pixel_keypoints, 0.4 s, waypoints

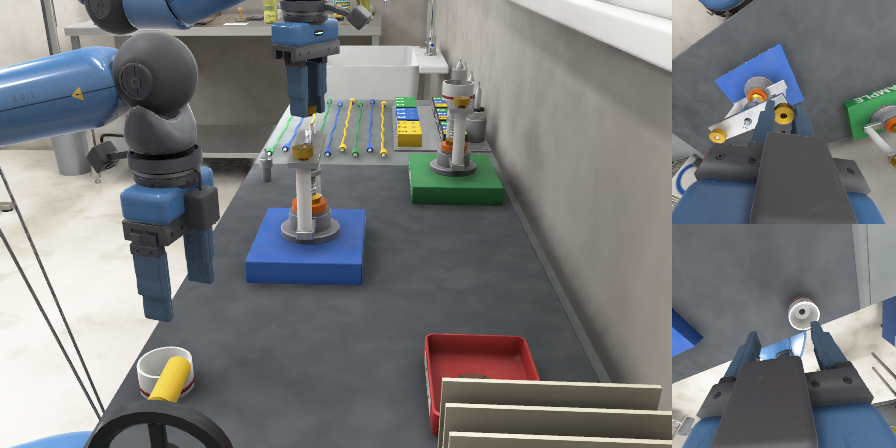R -163 68 686, 1 92 40, -33 38 -87, 73. L -42 -177 979, 1 92 39, 64 -31 70, 27. Base. Camera 1288, -1 -92 -39

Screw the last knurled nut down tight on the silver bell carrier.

R310501475338625484308702468 L474200489483322487469329491 B500500500
